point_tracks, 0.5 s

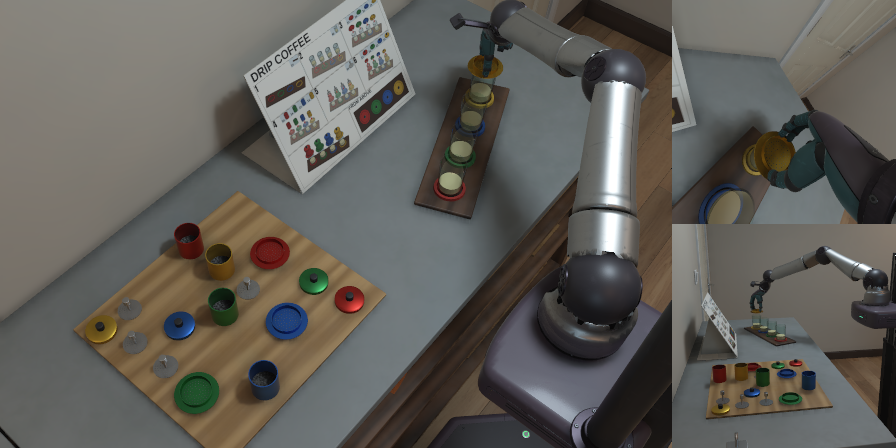R 349 -377 1762, -1 61 80, 14 -79 60, 54, tips 15 13 125, 24 81 126, 7 82 125, -10 43 56, -22 42 51. Base. Camera 2180, 0 -60 -80
0: (494.4, 17.7, 1.666)
1: (485.1, 70.8, 1.739)
2: (485.8, 49.8, 1.784)
3: (0.015, 0.013, 0.125)
4: (0.024, 0.081, 0.126)
5: (0.007, 0.082, 0.125)
6: (-0.010, 0.043, 0.056)
7: (-0.022, 0.042, 0.051)
base: (0.000, 0.000, 0.000)

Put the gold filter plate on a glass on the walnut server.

0: (496.0, 17.8, 1.675)
1: (486.6, 68.4, 1.754)
2: (487.4, 51.4, 1.789)
3: (0.016, 0.026, 0.123)
4: (0.023, 0.075, 0.125)
5: (0.007, 0.075, 0.123)
6: (-0.011, 0.042, 0.056)
7: (-0.021, 0.041, 0.052)
